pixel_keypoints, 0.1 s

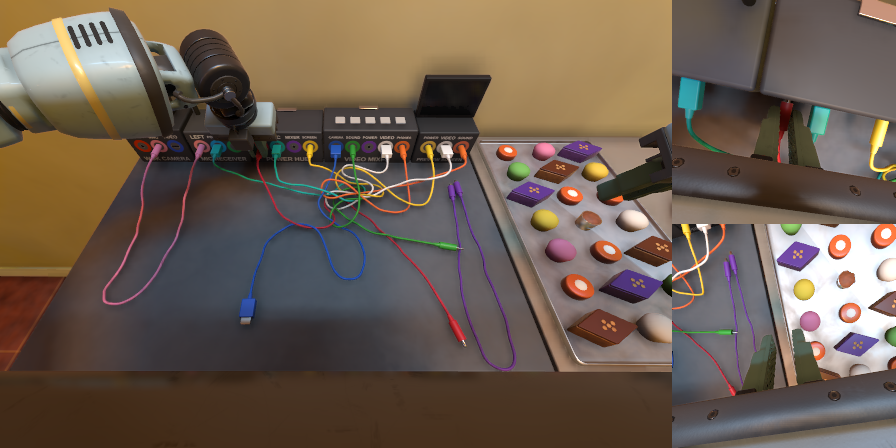R 347 -41 328, -1 25 97, 100 0 1, 19. L -161 -153 564, 0 25 97, 100 1 0, 11. Base. Head 0 55. Camera 430, 0 -57 -82

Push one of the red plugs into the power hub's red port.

R898362506767446504799447504 L403329514428382512419382512 B500500500 E500500
